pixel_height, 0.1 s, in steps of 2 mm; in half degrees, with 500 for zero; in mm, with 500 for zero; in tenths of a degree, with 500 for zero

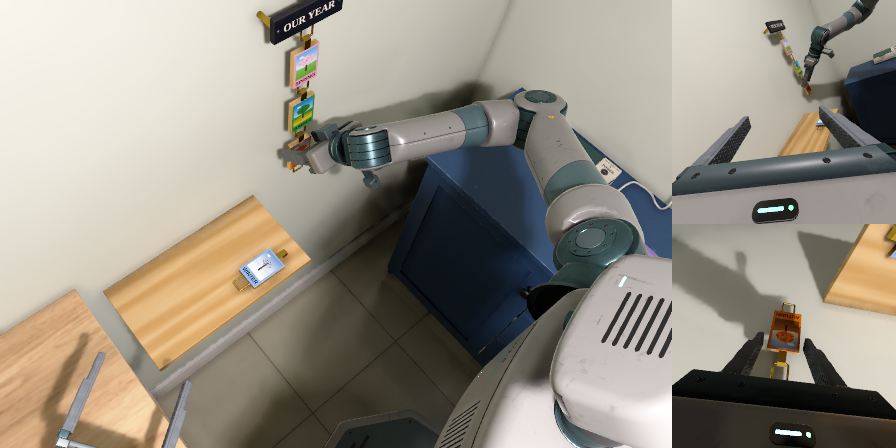R 21 1020 763, -45 72 53, -75 2 -67, 74. L -216 926 231, 19 7 98, 91 37 -20, 128. Base. Camera 2062, 8 87 49, 100 -9 0

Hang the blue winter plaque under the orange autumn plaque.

R301145521 L142375568 B500500500
